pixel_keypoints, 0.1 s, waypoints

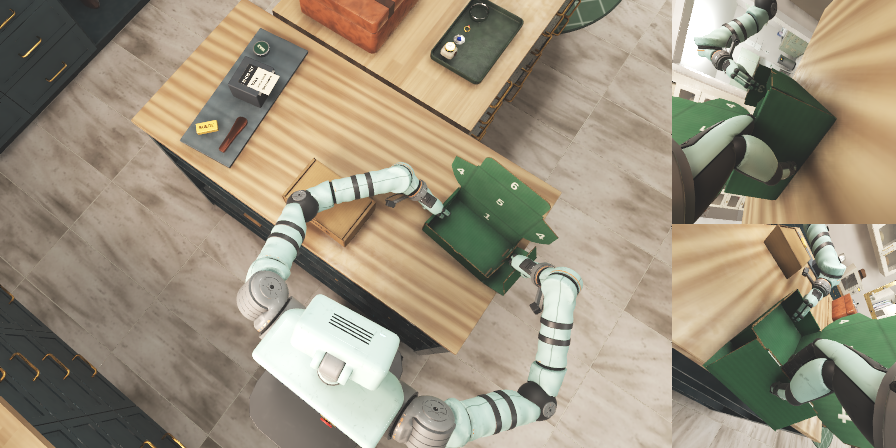R 509 124 1341, 25 19 95, -66 -68 31, 0, tips 12 33 104, 17 44 105, 3 45 106. L 317 -37 1479, 42 19 89, -71 -53 45, 6, tips 10 -31 103, 17 -49 104, 4 -51 104. Base. Camera 1444, -4 -28 -96

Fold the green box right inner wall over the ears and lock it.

R687554486682563490676555489t502512495i500494497m501493497 L591469505599479504603484507t504492498i499504498m499502499 B500500500
